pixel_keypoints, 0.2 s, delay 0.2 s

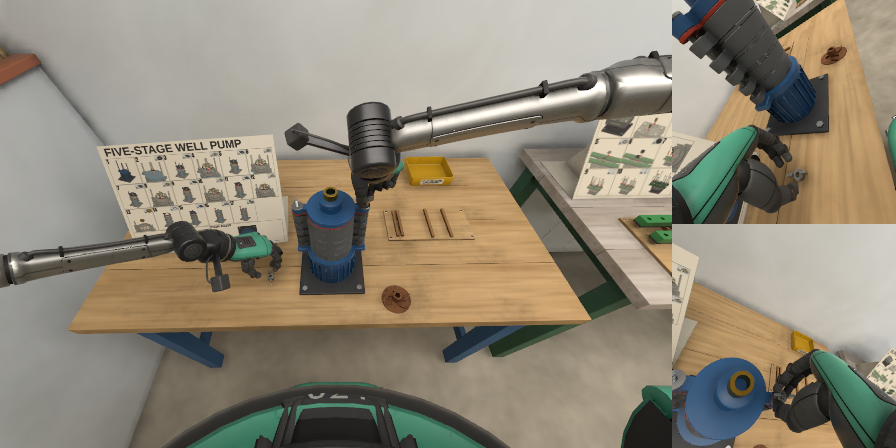R 55 -51 498, -1 62 78, 32 -74 60, 8, tips 14 34 123, 24 56 125, 6 60 125, -10 41 57, -22 41 52. L -178 116 641, 0 63 78, -81 45 -36, 28, tips 15 -25 125, 24 -68 125, 6 -68 125, -10 -40 66, -22 -39 60. Base. Head 0 49. Camera 624, 0 -63 -78

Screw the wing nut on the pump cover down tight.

R533383500522463514532460487t503514496i498493497m500493497r499501499l500501499 L417526499422573502437560497t500500500i500500500r500499500l500500500 B500500500
